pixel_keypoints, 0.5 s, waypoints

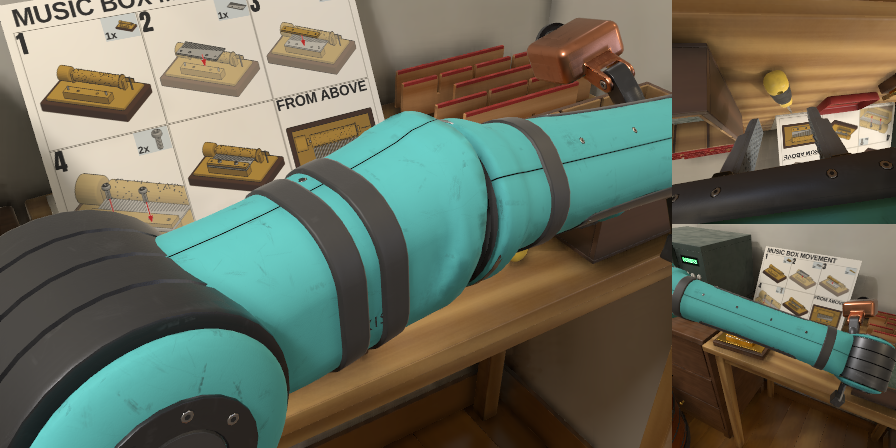R 216 -17 803, -53 27 80, -69 42 -59, 52. Camera 524, -2 -83 -56

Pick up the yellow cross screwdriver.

R774489505711471520642533496
